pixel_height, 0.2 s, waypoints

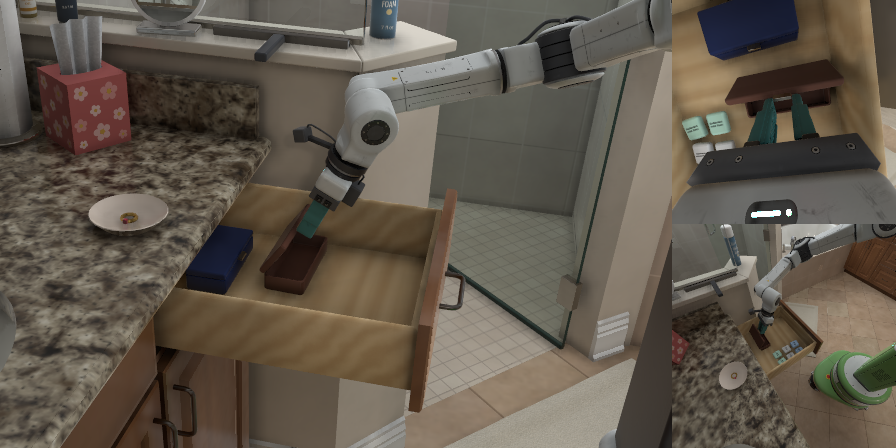R -12 678 1208, -41 91 11, 26 0 97, 25. Camera 773, 2 49 87, 100 -5 0

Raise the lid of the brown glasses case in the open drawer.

R309223094500500500509
